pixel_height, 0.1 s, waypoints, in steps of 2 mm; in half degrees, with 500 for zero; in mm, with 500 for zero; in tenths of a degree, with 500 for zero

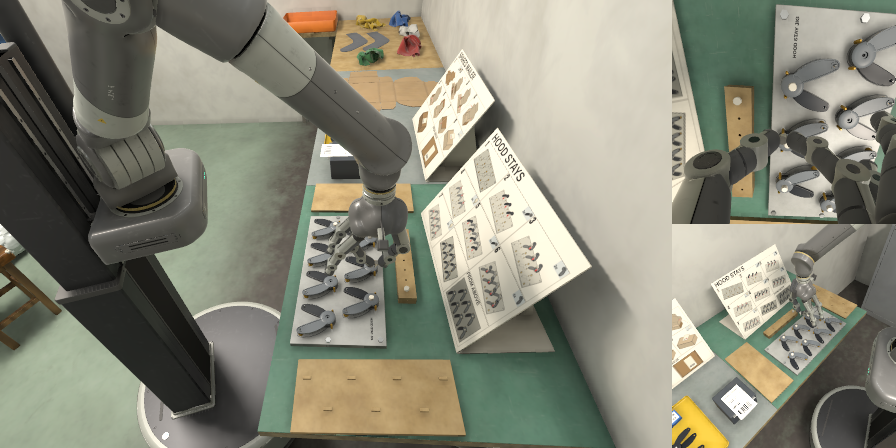R 53 583 506, -1 100 0, -100 -1 5, 6, tips 0 -17 175, 30 100 173, 0 13 178, -30 100 173. Base. Camera 1485, -4 68 73, 100 6 0

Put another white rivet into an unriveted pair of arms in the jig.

R351260449500500501494t500505498i500500500m500493497r500500500 B500500500
